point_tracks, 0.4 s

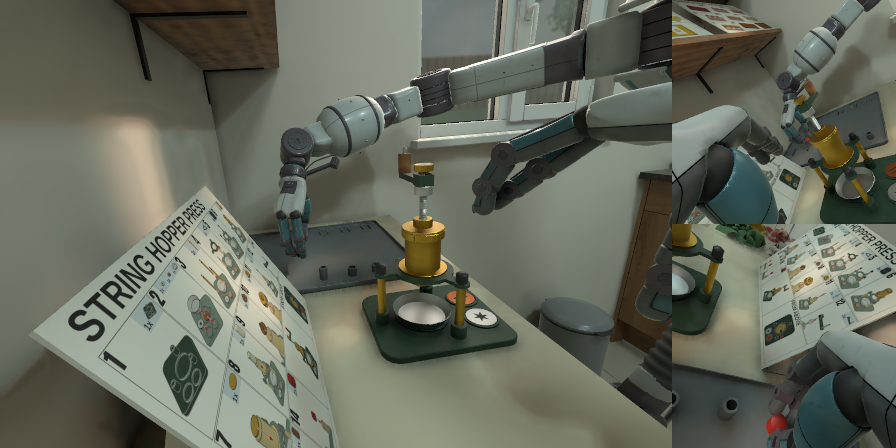R -89 58 721, 7 95 31, -22 32 -92, 11, tips 21 37 153, 35 71 155, 9 66 155. L 205 15 268, -20 76 61, 57 60 -56, 119, tips 21 14 152, 30 -130 154, 6 -130 154. Base. Camera 344, -7 -95 -30
0: (292.0, 198.2, 0.684)
1: (300.0, 244.6, 0.736)
2: (295.7, 249.7, 0.707)
3: (0.021, 0.037, 0.153)
4: (0.035, 0.071, 0.155)
5: (0.009, 0.066, 0.155)
10: (690.4, 103.4, 0.195)
11: (656.8, 297.2, 0.229)
12: (497.1, 196.3, 0.307)
13: (0.021, 0.014, 0.152)
14: (0.030, -0.130, 0.154)
15: (0.006, -0.130, 0.154)
base: (0.000, 0.000, 0.000)

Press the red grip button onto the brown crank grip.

0: (310.7, 158.5, 0.631)
1: (317.8, 212.4, 0.676)
2: (313.6, 214.8, 0.659)
3: (0.023, 0.052, 0.149)
4: (0.033, 0.062, 0.152)
5: (0.008, 0.059, 0.152)
10: (691.2, 102.9, 0.194)
11: (657.6, 296.9, 0.229)
12: (497.6, 196.1, 0.307)
13: (0.021, 0.013, 0.152)
